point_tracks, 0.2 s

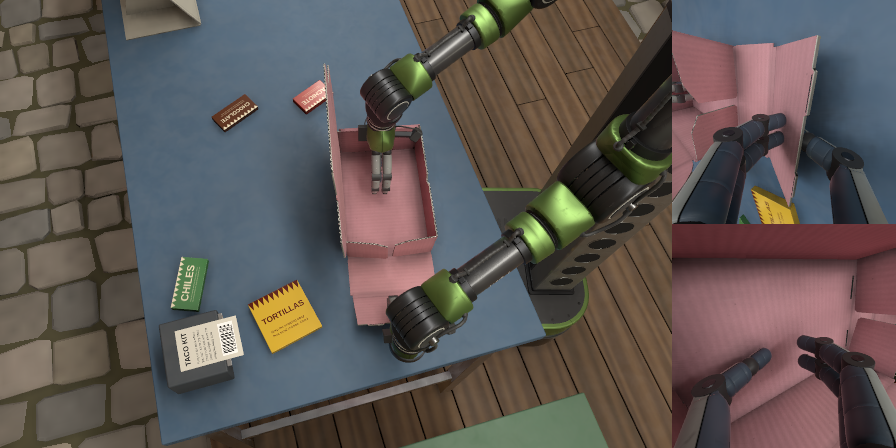R 93 -91 1232, 1 83 56, 3 56 -83, 28, tips 0 -23 145, 12 22 147, -12 22 146. L 119 170 1104, -4 -19 98, 5 98 19, 0, tips 0 11 144, 12 -6 146, -12 -6 146. Base. Camera 1105, 0 -43 -90
0: (379.5, 130.1, 1.165)
1: (376.7, 175.6, 1.252)
2: (378.8, 186.6, 1.212)
3: (0.000, -0.023, 0.145)
4: (0.012, 0.022, 0.147)
5: (-0.012, 0.022, 0.146)
10: (406.2, 334.4, 0.986)
11: (396.4, 315.6, 1.106)
12: (396.1, 305.8, 1.102)
13: (0.000, 0.011, 0.144)
14: (0.012, -0.006, 0.146)
15: (-0.012, -0.006, 0.146)
base: (0.000, 0.000, 0.000)

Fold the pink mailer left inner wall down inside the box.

0: (380.0, 132.7, 1.177)
1: (376.9, 174.6, 1.276)
2: (380.3, 192.2, 1.211)
3: (0.000, -0.052, 0.148)
4: (0.012, 0.023, 0.147)
10: (405.8, 335.4, 0.986)
11: (395.9, 314.2, 1.105)
12: (395.7, 304.6, 1.100)
13: (0.000, -0.008, 0.134)
14: (0.012, 0.010, 0.138)
15: (-0.012, 0.012, 0.138)
